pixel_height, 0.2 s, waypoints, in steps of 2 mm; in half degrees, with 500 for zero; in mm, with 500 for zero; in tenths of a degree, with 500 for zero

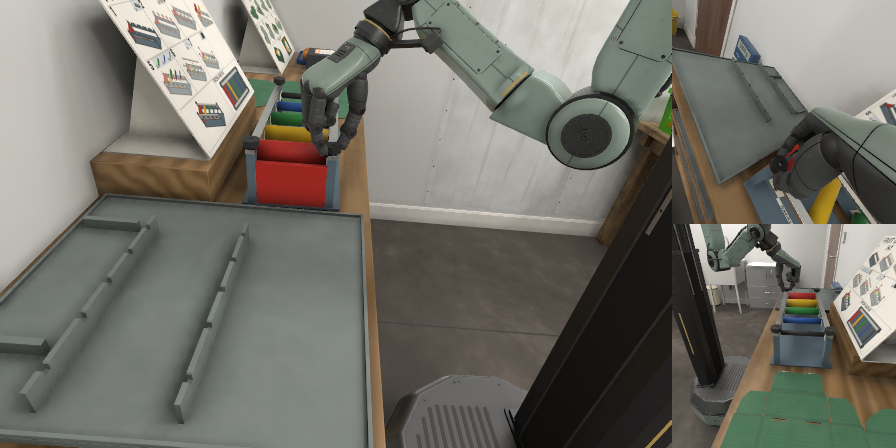R 14 276 660, 0 100 0, -88 0 -47, 12, tips 15 34 148, 24 75 150, 8 54 85, -13 50 75. Base. Camera 1268, 4 55 83, 100 -8 0

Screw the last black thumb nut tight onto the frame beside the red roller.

R331142496502500501488t507507498i498494498m500500500r500500499 B500500500
